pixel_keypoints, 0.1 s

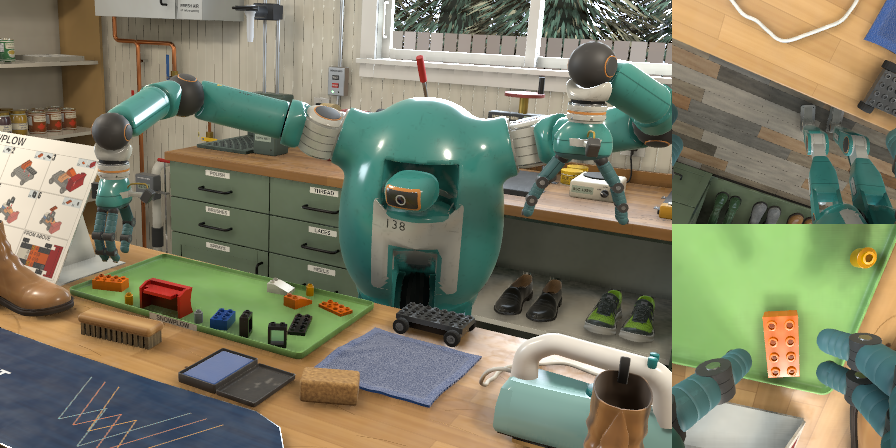R -432 50 1474, -3 96 26, -21 25 -95, 41, tips 0 -29 146, 12 29 147, -12 29 147. L 392 -22 1222, -3 97 26, -99 -7 15, 126, tips 0 75 145, 12 -74 147, -12 -74 147. Base. Camera 541, 4 -96 -26

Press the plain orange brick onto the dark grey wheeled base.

R279448500289531498276543502t500500500i500499499m500500499 L745371500 B500500500
